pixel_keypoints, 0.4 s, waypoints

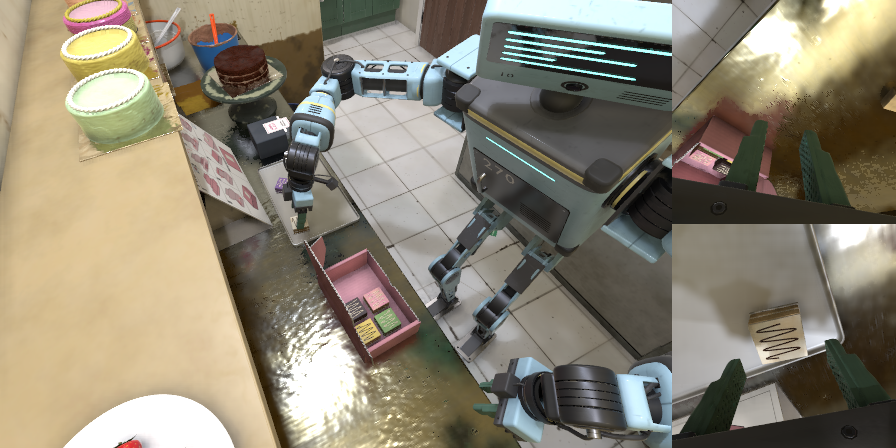R -110 -27 1032, -14 64 76, 26 76 -59, 70. L 266 312 640, -28 43 86, -49 71 -51, 30. Base. Camera 1682, -6 -61 -79

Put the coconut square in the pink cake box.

R466456537460481533466515534 L697757500643778500650739500 B500500500
